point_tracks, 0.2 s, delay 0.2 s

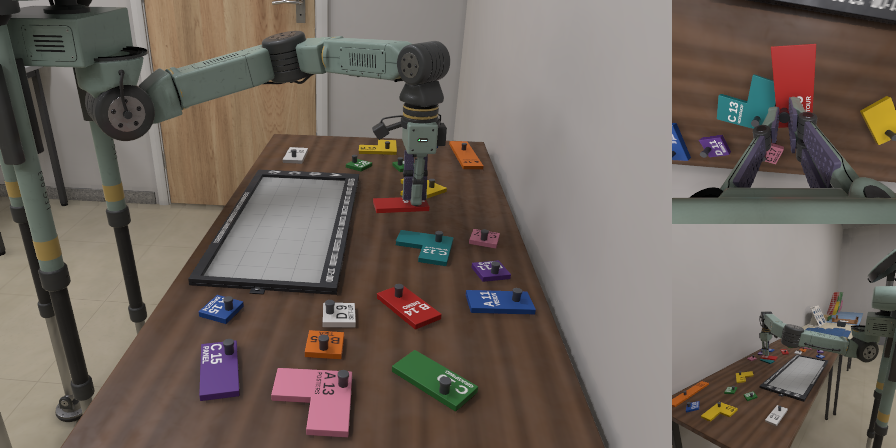R 153 -58 1092, 1 90 45, -1 -45 90, 12. Base. Camera 517, 1 -90 -44
0: (418.3, 132.2, 1.039)
1: (415.8, 196.0, 1.078)
2: (413.5, 189.5, 1.107)
base: (0.000, 0.000, 0.000)

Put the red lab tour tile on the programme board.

0: (361.6, 137.9, 1.008)
1: (362.0, 201.9, 1.054)
2: (356.9, 198.0, 1.070)
